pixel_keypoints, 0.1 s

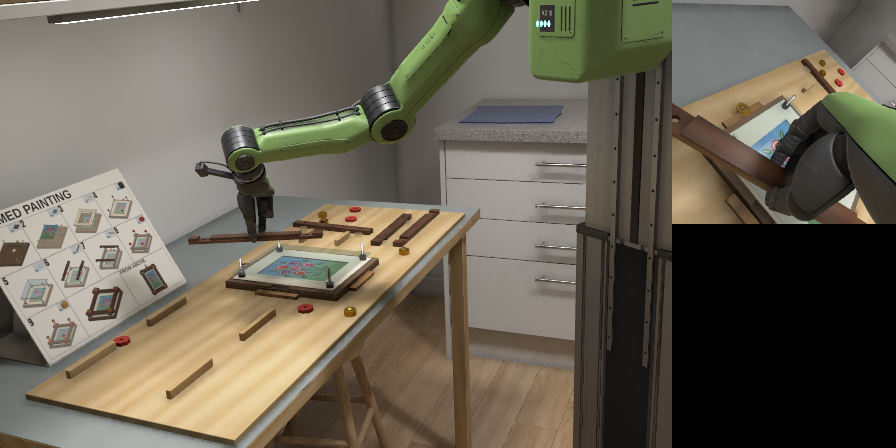R -166 18 1635, 7 96 27, 12 -28 95, 19, tips 15 29 124, 24 63 126, 6 64 125, -11 43 56. Base. Camera 648, -7 -95 -30

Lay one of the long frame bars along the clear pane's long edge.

R425436506429523513433517503t501515496i499493498m499493497r500500500 B500500500
